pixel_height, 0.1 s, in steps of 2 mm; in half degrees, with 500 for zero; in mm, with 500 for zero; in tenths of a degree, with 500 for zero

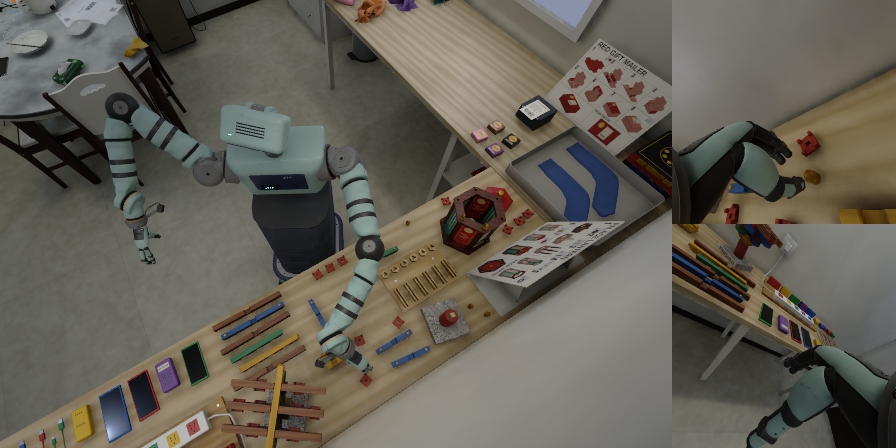R -698 1098 459, 0 100 0, 1 0 -100, 81, tips 13 -10 103, 18 89 104, 3 90 105. L 20 1204 80, 0 100 0, -87 0 50, 28, tips 13 -19 104, 18 -59 105, 4 -60 105. Base. Camera 2052, -4 90 44, 100 4 0

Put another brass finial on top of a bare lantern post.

R154248477 L357364416500500500501t500500500i500500500m500500500 B500500500
